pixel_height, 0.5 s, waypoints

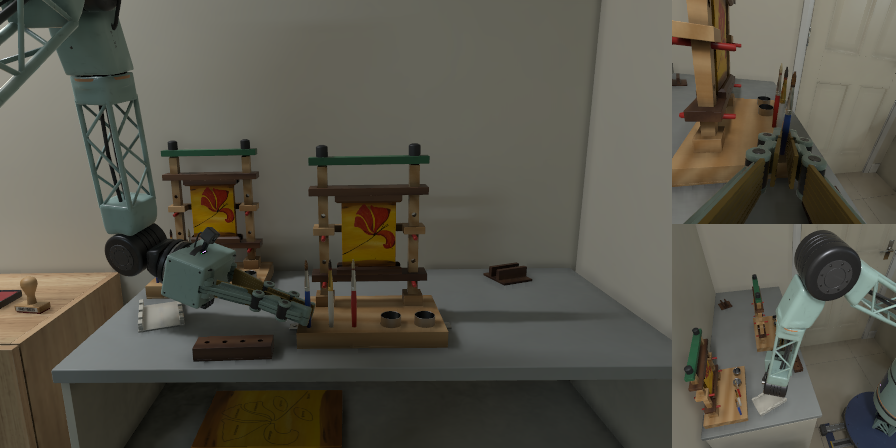R -71 343 804, 92 28 -26, -28 0 -96, 8. Base. Camera 402, 0 23 97, 100 2 0

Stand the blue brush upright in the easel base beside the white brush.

R299310059500500500512 B500500500
